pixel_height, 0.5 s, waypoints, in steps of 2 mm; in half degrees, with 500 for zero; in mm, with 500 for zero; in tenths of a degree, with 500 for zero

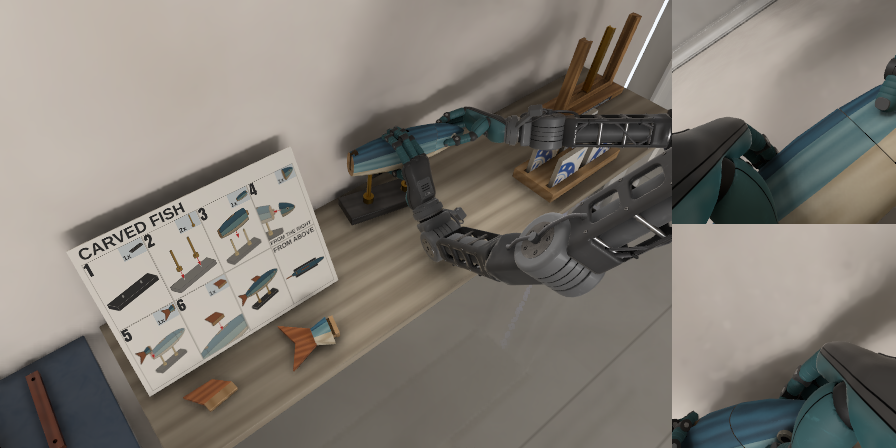R 243 762 943, -89 22 -40, -42 -3 91, 30, tips 15 25 124, 21 69 125, 4 69 125, -13 66 121. L 130 761 891, -56 3 83, 1 100 -3, 91, tips 11 10 123, 20 -96 125, 3 -96 126, -13 -93 122. Base. Camera 1716, 0 75 66, 100 0 0

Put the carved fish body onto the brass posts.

R439136478500500500485t505541482i499476492m501488496r500495498 L397149476499501501485t505456503i501526501m501518498r501507500 B500500500
